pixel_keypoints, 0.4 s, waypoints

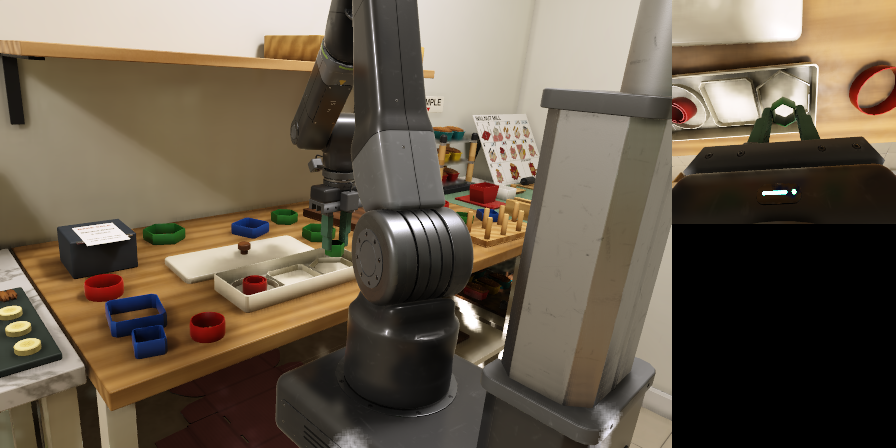R -2 37 1024, -6 95 30, 75 -15 64, 34. Base. Camera 1270, 6 -95 -30

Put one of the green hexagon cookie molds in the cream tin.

R501464510488550512506544508 B500500500
